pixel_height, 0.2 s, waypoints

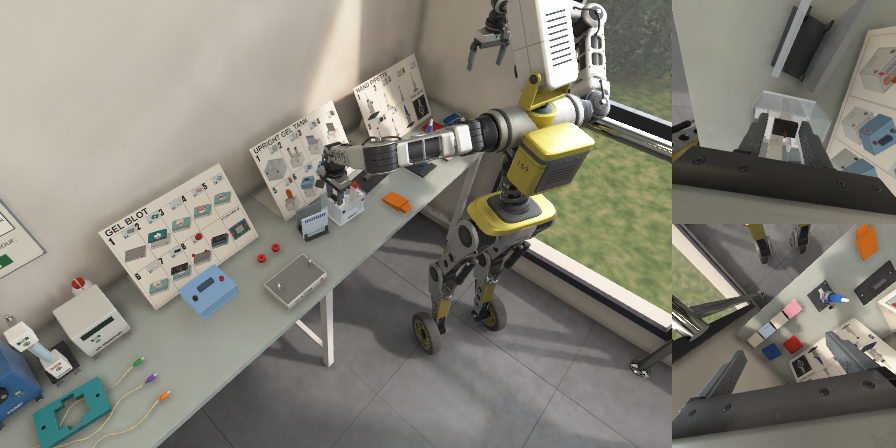R 532 727 1399, 0 100 0, -94 0 -34, 110. L -5 1054 1048, 0 100 0, -66 0 75, 44. Base. Camera 1163, 0 75 66, 100 0 0

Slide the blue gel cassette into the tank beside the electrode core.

R484063436 L334193128500500500500 B500500500
